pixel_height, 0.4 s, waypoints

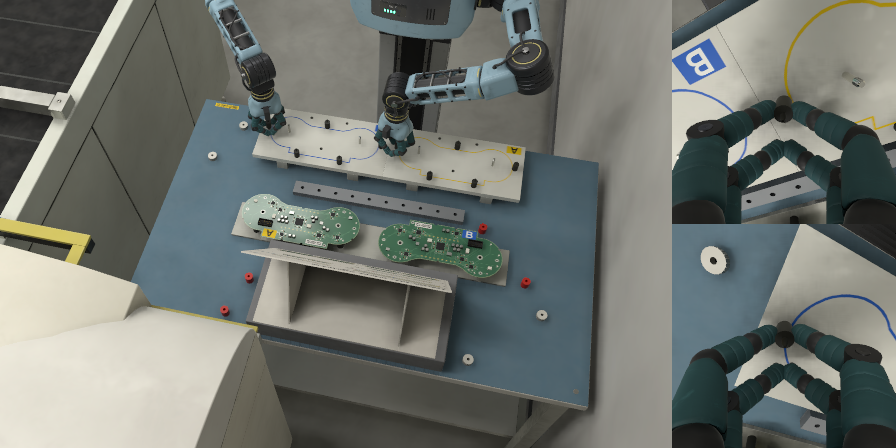R -220 1463 1161, 0 100 0, 98 0 21, 9, tips 18 -12 130, 19 13 131, -19 6 128, -19 -6 128. L 114 1462 1084, 0 100 0, 79 0 -61, 8, tips 18 12 130, 19 -13 130, -19 -5 127, -19 5 127. Base. Camera 1526, -2 86 50, 100 3 0

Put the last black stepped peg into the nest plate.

R268127057500501501491t500506498i499490496m500494497r500506497 L393148058500501501492t500491497i500515493m500510495r500490495 B501500500
